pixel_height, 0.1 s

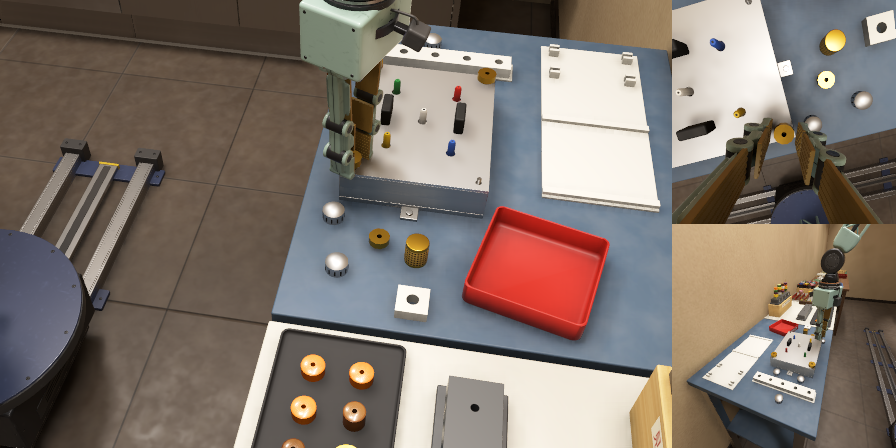R 29 702 766, 0 100 0, -54 0 -84, 35. Camera 782, 1 74 67, 100 -1 0

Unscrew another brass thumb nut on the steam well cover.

R351150079500540500505
